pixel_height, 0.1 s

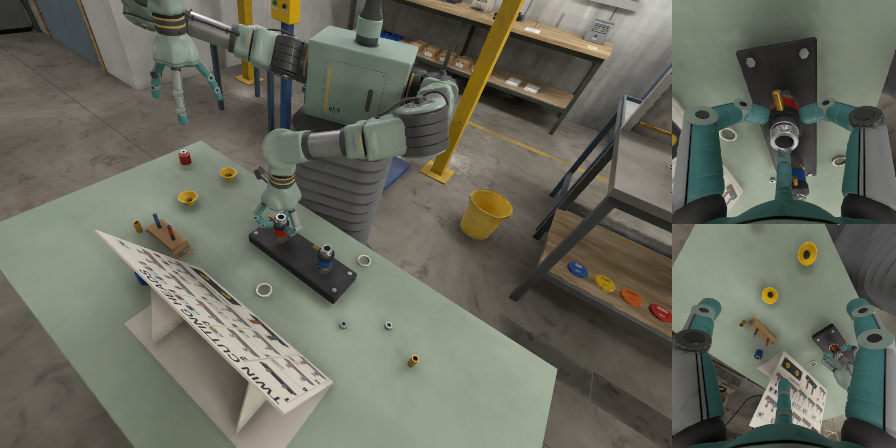R -311 375 733, 0 100 0, 96 0 -29, 142, tips 0 -82 147, 71 41 147, -71 41 147. L -64 604 572, -1 100 1, 27 0 96, 36, tips 0 26 132, 22 -13 131, -22 -13 132. Base. Camera 685, 10 71 70, 99 -13 0

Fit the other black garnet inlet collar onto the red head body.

R185101310500500500500 L280225080500500500486t500500501i499500500m501500500 B500500500
